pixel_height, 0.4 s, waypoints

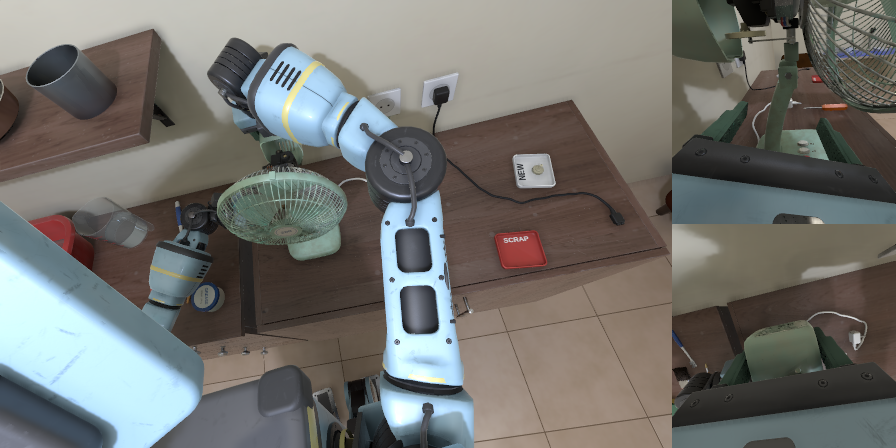R -218 519 447, -3 98 20, 99 -1 16, 75. L -244 641 334, 97 14 18, 13 29 -95, 97. Base. Camera 786, -16 91 39, 98 18 0

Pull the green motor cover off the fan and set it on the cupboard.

R325119270503500501492 L244215186492500497513 B500500500
